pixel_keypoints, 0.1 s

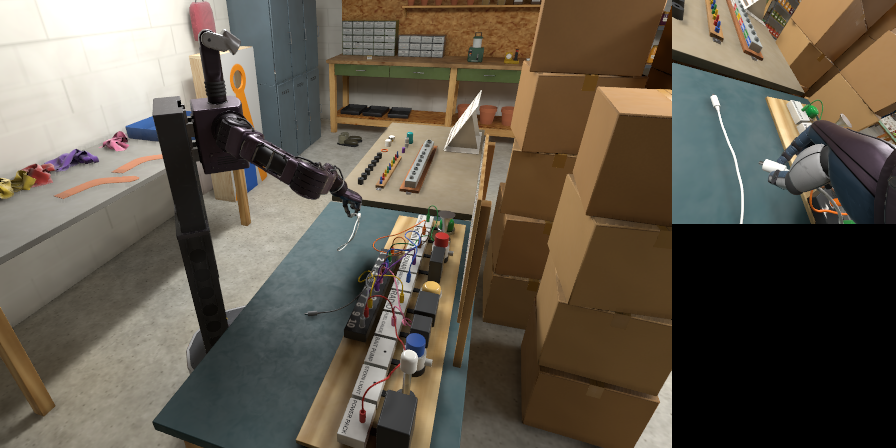R 59 -38 1506, 3 87 49, 94 -19 28, 2, tips 14 29 105, 13 51 106, 6 38 53, -8 35 47, -18 35 43. Base. Camera 838, -2 -87 -50

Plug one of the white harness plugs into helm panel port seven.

R514442485515490477518489475t500509498i501491498m500500500r500500501l501499501 B500500500
